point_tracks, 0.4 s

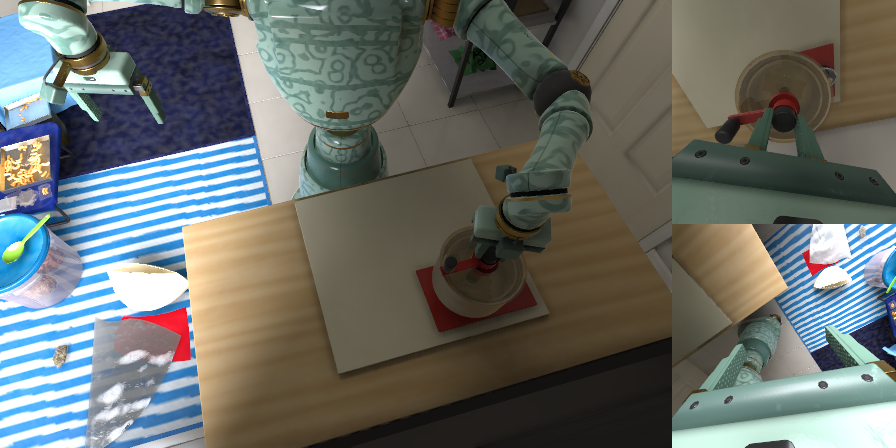R -377 -199 749, 3 45 89, -100 -6 6, 110. L 281 52 749, 3 45 89, 98 16 -11, 31. Base. Camera 940, -3 -45 -89
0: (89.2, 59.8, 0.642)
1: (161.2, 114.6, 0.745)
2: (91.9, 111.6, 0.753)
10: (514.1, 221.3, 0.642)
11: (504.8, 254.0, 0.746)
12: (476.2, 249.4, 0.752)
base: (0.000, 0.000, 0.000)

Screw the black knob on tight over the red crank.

0: (89.3, 59.9, 0.642)
1: (161.3, 114.8, 0.745)
2: (92.0, 111.8, 0.753)
10: (515.4, 221.2, 0.642)
11: (503.0, 257.6, 0.743)
12: (479.2, 246.6, 0.753)
